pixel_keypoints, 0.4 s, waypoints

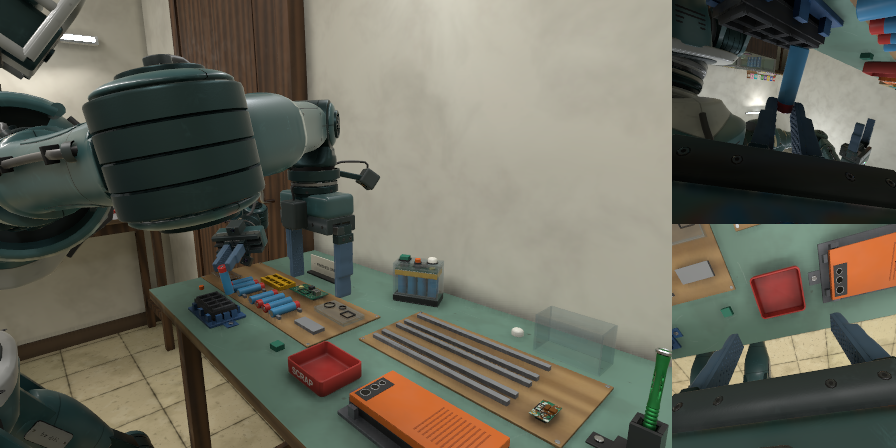R -25 75 564, 3 98 21, 62 15 -77, 99. L -233 84 831, -15 49 -86, 98 -7 -20, 17. Base. Camera 347, -3 -98 -21

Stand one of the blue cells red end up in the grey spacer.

R477451500459563500508594500 L402527497389557487376557481 B500500500
